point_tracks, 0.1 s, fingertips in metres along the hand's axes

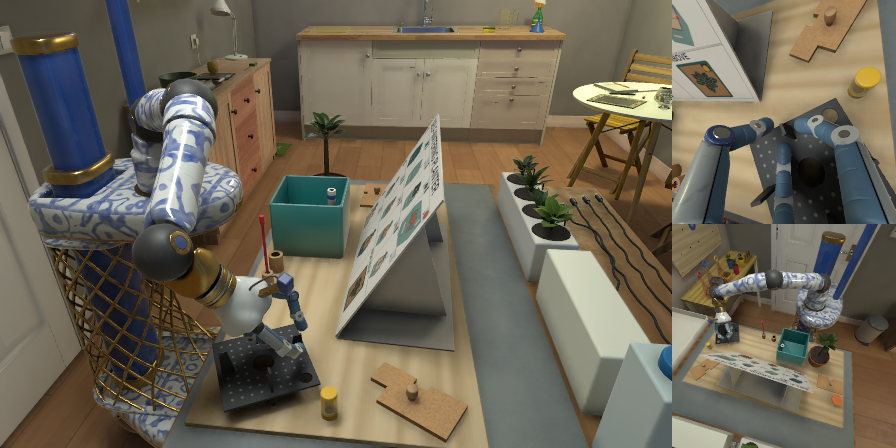R -69 179 744, 61 57 56, -45 82 -35, 28, tips 0 -22 147, 19 11 146, -19 11 146. Base. Camera 583, -2 -88 -48
0: (236.4, 300.2, 0.678)
1: (298.8, 322.7, 0.753)
2: (284.1, 350.3, 0.736)
3 thumb: (0.000, -0.022, 0.147)
4 index: (0.019, 0.011, 0.146)
5 middle: (-0.019, 0.011, 0.146)
base: (0.000, 0.000, 0.000)

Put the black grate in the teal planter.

0: (237.2, 301.3, 0.679)
1: (299.3, 323.9, 0.754)
2: (284.8, 351.1, 0.737)
3 thumb: (0.000, -0.021, 0.146)
4 index: (0.018, 0.011, 0.146)
